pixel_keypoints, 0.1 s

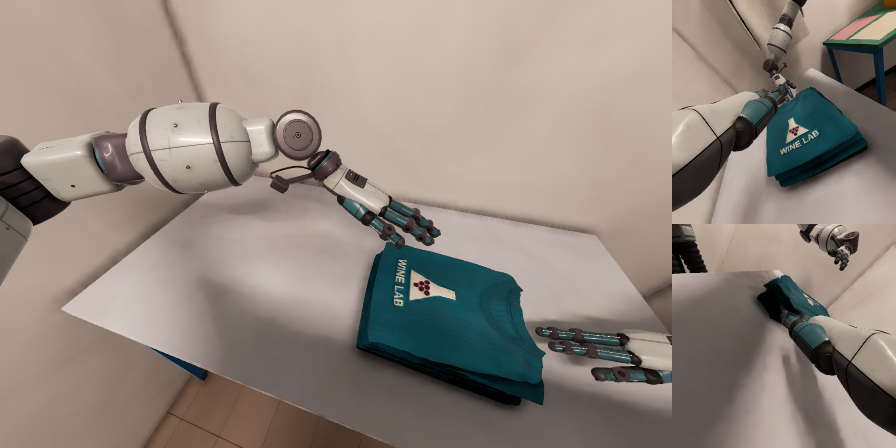R 562 304 490, -21 61 77, -92 -38 5, 32, tips 72 128 91, 37 177 119, 6 184 133. L 72 34 491, 18 76 62, -94 -7 34, 35, tips 73 -128 92, 38 -177 119, 7 -189 125. Base. Head 9 43. Camera 558, 0 -73 -68

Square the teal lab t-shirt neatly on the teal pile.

R823692502764713502737696502t501500500i500499501m500506492 L526453500520520498542523502t499500500i500500501m500500501 B500500500 E500500
